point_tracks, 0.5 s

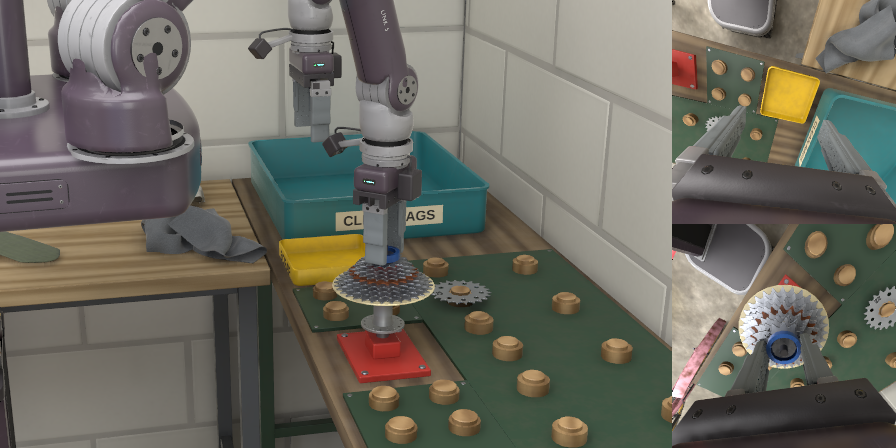R 66 34 1461, 0 94 33, 48 -29 83, 42. L -39 -156 1726, 0 94 33, -28 -32 91, 94. Base. Camera 670, 0 -94 -33
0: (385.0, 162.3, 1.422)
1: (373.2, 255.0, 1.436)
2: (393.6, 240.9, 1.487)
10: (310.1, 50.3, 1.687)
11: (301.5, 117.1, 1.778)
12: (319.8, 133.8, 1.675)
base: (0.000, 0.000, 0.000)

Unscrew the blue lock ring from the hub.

0: (384.0, 162.2, 1.421)
1: (394.4, 252.7, 1.443)
2: (371.4, 242.9, 1.479)
10: (309.8, 50.2, 1.687)
11: (301.3, 117.0, 1.778)
12: (319.6, 133.8, 1.675)
